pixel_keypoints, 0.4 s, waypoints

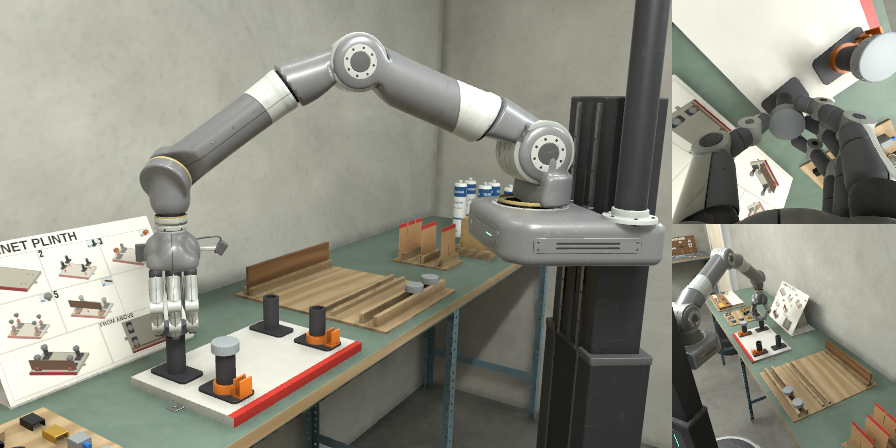R -304 184 1177, -1 98 18, 25 17 -95, 43, tips 0 -30 175, 30 21 175, 0 36 178, -30 22 175. Base. Camera 535, 1 -98 -20

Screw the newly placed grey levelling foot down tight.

R339552497350639488331649506t500517495i500499500m500483496r500499500 B500500500
